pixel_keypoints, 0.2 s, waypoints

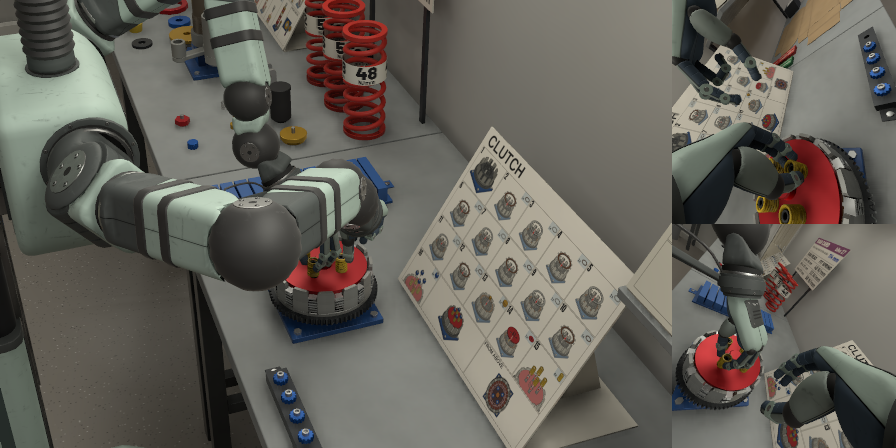R 26 31 1470, -8 71 70, 35 -64 69, 29, tips 12 18 105, 20 60 106, 5 61 106, -8 34 55. L -35 57 1574, 1 82 57, -90 -24 36, 12, tips 12 -25 104, 20 -49 105, 5 -51 105, -8 -36 47. Base. Camera 1054, -1 -82 -57

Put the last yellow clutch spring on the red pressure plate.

R524437500510548498523512501t500500500i500499500m500500500r500500500 L475458501466551501487560500t500502500i500499500m500498500r500500500 B500501500
